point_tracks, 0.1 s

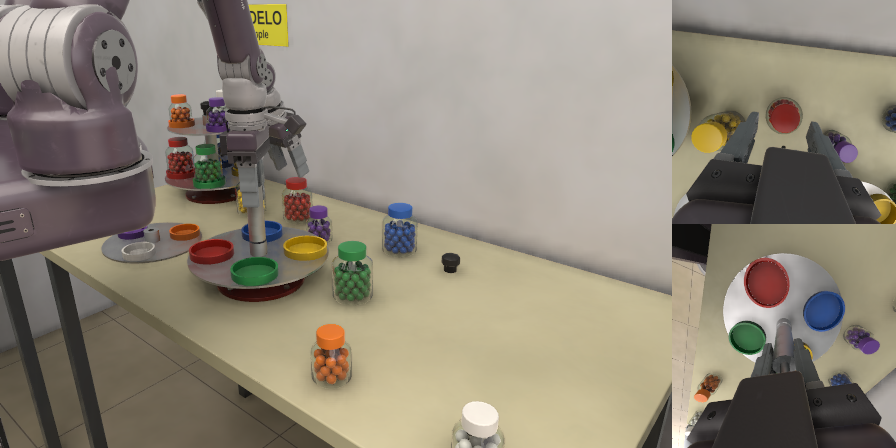R -145 -48 990, 3 92 38, 12 -38 92, 29. L -102 -130 1280, 28 77 57, 68 27 -69, 70. Base. Camera 493, -2 -93 -38
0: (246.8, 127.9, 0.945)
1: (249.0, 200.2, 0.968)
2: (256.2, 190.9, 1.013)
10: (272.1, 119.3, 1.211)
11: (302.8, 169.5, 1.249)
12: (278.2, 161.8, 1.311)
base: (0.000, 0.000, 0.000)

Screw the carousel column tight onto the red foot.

0: (247.1, 128.7, 0.944)
1: (244.5, 199.7, 0.974)
2: (261.1, 192.5, 1.006)
10: (272.2, 119.3, 1.211)
11: (302.9, 169.5, 1.249)
12: (278.3, 161.7, 1.311)
